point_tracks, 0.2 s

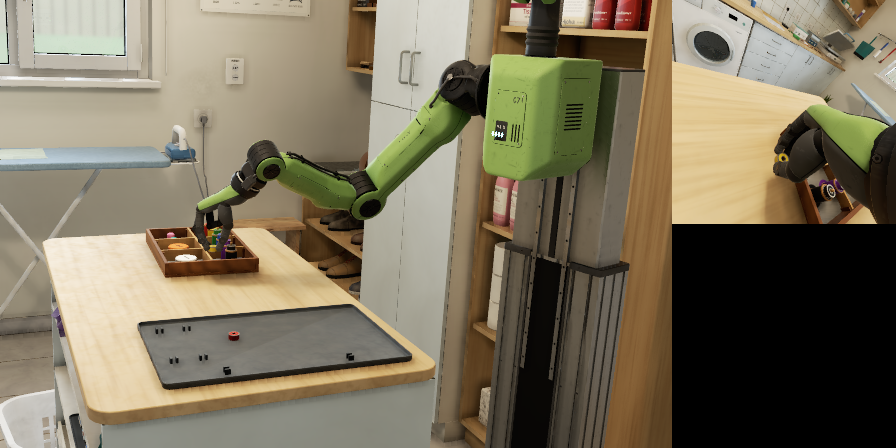R -267 44 1776, -9 97 22, -95 -15 26, 12, tips 15 31 124, 23 56 125, 6 61 125, -10 42 58. Base. Camera 574, 5 -97 -24
0: (214.4, 188.9, 1.750)
1: (218.1, 244.5, 1.772)
2: (204.4, 242.2, 1.781)
3: (0.015, 0.031, 0.124)
4: (0.023, 0.056, 0.125)
5: (0.006, 0.061, 0.125)
6: (-0.010, 0.042, 0.058)
base: (0.000, 0.000, 0.000)

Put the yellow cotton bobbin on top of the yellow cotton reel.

0: (204.7, 180.3, 1.805)
1: (205.2, 234.0, 1.827)
2: (198.2, 232.3, 1.837)
3: (0.015, 0.037, 0.122)
4: (0.023, 0.053, 0.124)
5: (0.006, 0.058, 0.124)
